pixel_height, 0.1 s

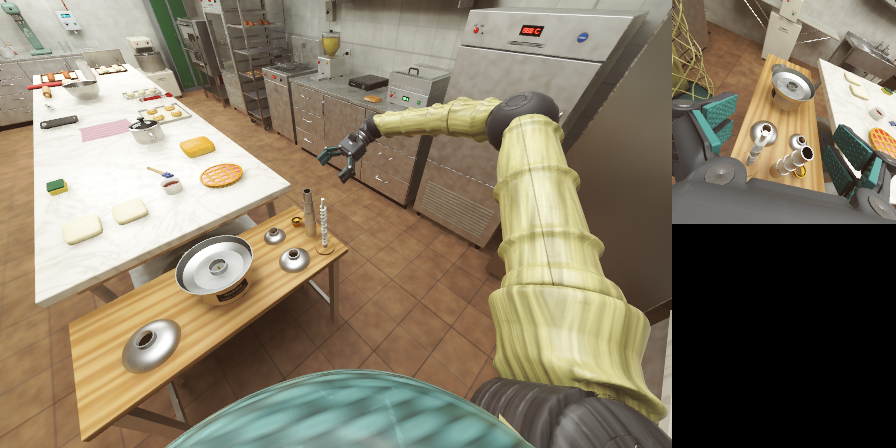R -23 468 767, -71 51 -49, -61 -12 78, 112. Camera 862, 0 69 72, 100 0 0

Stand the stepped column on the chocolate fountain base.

R333176346493517502500
